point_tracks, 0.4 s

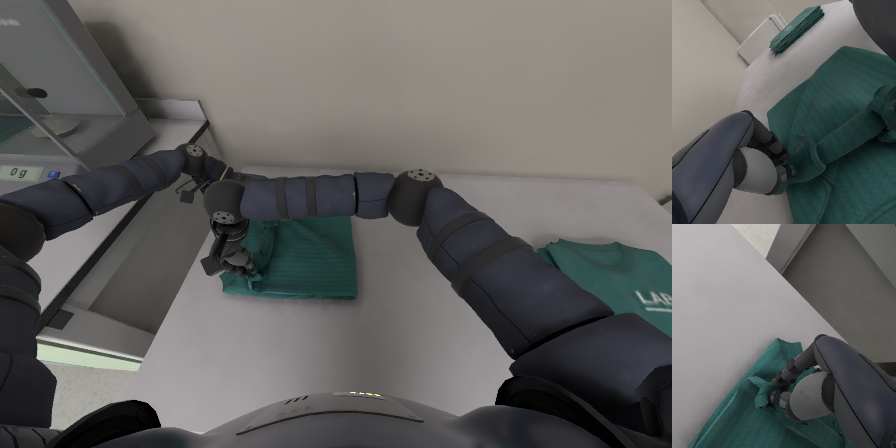R -209 112 533, 34 57 74, -94 24 25, 0, tips 16 35 125, 22 50 126, 9 51 126, -12 47 122, -28 49 109. L -190 -31 639, 24 61 75, -97 11 23, 0, tips 13 -39 124, 16 -55 126, 2 -52 126, -13 -47 121, -27 -49 109. Base. Head -3 52. Camera 547, 0 -62 -78
0: (208.6, 244.8, 0.444)
1: (250.7, 269.3, 0.530)
2: (243.6, 270.9, 0.535)
3: (0.016, 0.035, 0.125)
4: (0.022, 0.050, 0.126)
5: (0.009, 0.051, 0.126)
6: (-0.012, 0.047, 0.122)
7: (-0.028, 0.049, 0.109)
10: (245.3, 180.4, 0.548)
11: (265.1, 212.5, 0.641)
12: (271.4, 211.7, 0.636)
13: (0.013, -0.039, 0.124)
14: (0.016, -0.055, 0.126)
15: (0.002, -0.052, 0.126)
16: (-0.013, -0.047, 0.121)
17: (-0.027, -0.049, 0.109)
base: (0.000, 0.000, 0.000)
head: (-0.051, 0.900)

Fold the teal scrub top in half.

0: (210.8, 246.4, 0.447)
1: (252.3, 270.5, 0.534)
2: (245.3, 272.0, 0.539)
3: (0.019, 0.071, 0.108)
4: (0.018, 0.029, 0.116)
5: (0.005, 0.039, 0.120)
10: (248.9, 182.1, 0.552)
11: (268.1, 213.7, 0.645)
12: (274.4, 212.9, 0.641)
13: (0.019, -0.072, 0.108)
14: (0.020, -0.035, 0.117)
15: (0.005, -0.041, 0.121)
17: (-0.027, -0.050, 0.109)
base: (0.000, 0.000, 0.001)
head: (-0.052, 0.900)
